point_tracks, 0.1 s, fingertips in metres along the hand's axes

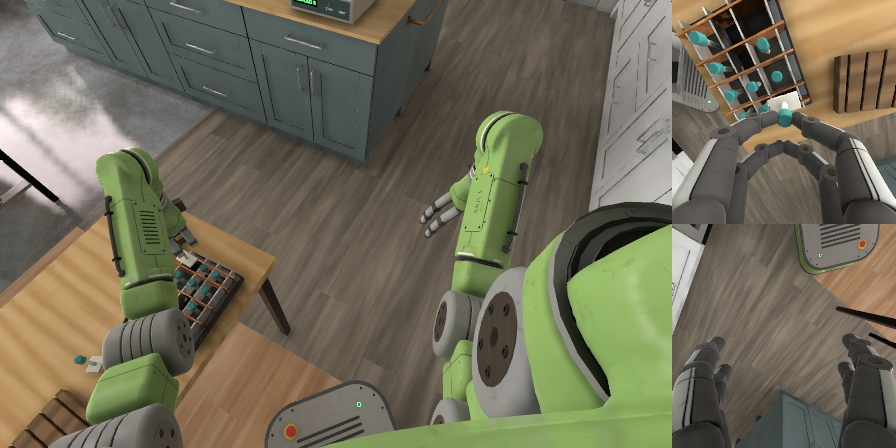R 277 -3 737, 0 54 84, -99 12 -8, 126, tips 18 -74 147, 18 74 147, -18 74 147, -18 -74 147. L -369 46 785, 0 54 84, -64 -64 41, 11, tips 18 14 146, 18 -13 146, -18 -5 143, -18 5 143. Base. Camera 1594, 0 -53 -85
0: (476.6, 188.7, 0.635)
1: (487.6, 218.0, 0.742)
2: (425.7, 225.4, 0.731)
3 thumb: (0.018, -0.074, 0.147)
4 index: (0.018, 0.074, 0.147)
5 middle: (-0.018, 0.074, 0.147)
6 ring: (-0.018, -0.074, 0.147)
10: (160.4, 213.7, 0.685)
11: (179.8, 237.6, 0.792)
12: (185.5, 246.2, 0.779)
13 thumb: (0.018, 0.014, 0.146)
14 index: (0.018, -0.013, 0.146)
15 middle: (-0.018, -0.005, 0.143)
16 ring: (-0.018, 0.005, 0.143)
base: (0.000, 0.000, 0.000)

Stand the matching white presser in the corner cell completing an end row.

0: (476.5, 188.7, 0.635)
1: (487.6, 218.0, 0.742)
2: (425.7, 225.4, 0.731)
10: (162.0, 214.4, 0.689)
11: (182.2, 239.2, 0.795)
12: (186.0, 244.8, 0.786)
13 thumb: (0.018, -0.006, 0.136)
14 index: (0.018, 0.017, 0.130)
15 middle: (-0.018, 0.015, 0.132)
16 ring: (-0.018, -0.014, 0.132)
